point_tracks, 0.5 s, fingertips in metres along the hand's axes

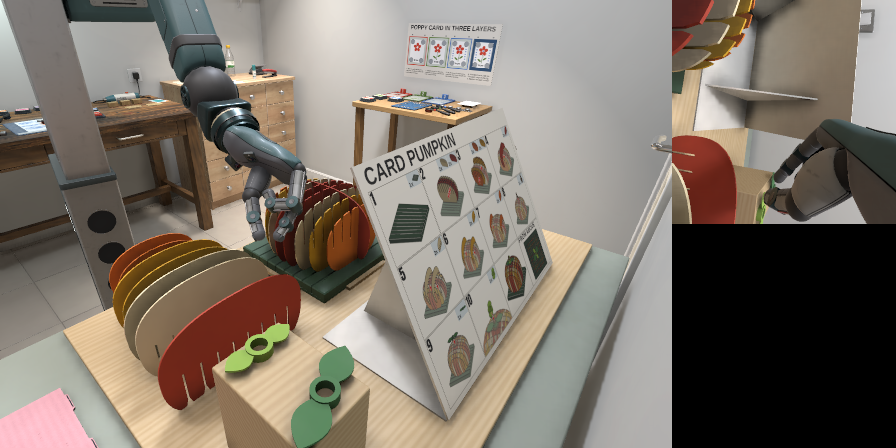R -81 7 462, -6 93 -37, 98 -2 -20, 3, tips 15 34 124, 16 59 126, 7 44 74. Base. Camera 1246, 1 -88 -47
0: (280.2, 145.7, 0.506)
1: (260.2, 229.2, 0.464)
2: (277.6, 229.0, 0.459)
3 thumb: (0.015, 0.034, 0.124)
4 index: (0.016, 0.059, 0.126)
5 middle: (0.007, 0.044, 0.074)
base: (0.000, 0.000, 0.000)

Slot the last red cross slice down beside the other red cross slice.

0: (280.3, 146.0, 0.506)
1: (260.4, 229.7, 0.464)
2: (277.8, 229.4, 0.459)
3 thumb: (0.015, 0.033, 0.125)
4 index: (0.015, 0.059, 0.126)
base: (0.148, -0.016, -0.226)
